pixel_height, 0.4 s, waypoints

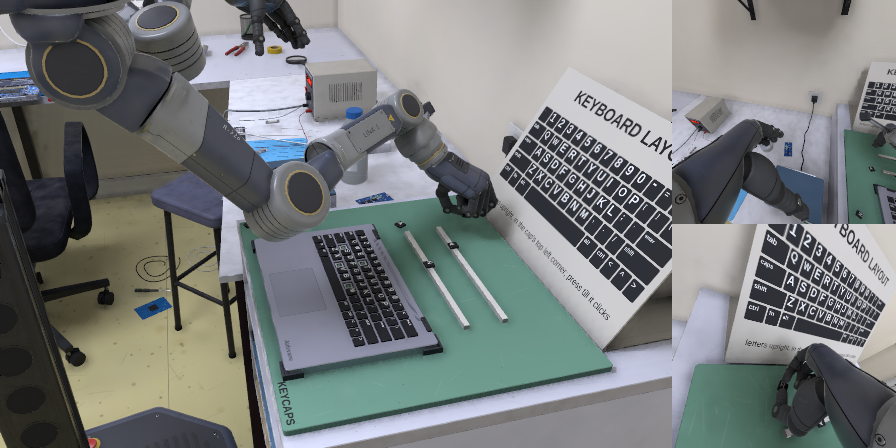R 235 577 953, 12 99 5, 94 -9 -32, 4, tips 18 33 106, 18 59 108, 6 44 68, -10 40 60, -21 41 54. L -103 324 1167, 35 86 -37, -65 -6 -76, 96, tips 15 12 123, 21 -106 124, 4 -106 125, -13 -107 122, -28 -104 102. Base. Camera 607, 0 53 85, 100 0 0

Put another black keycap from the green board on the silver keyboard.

R444219045509485471496t500504498i501496498m500500497r500501498l500501498 L281044283500500500500 B500500500
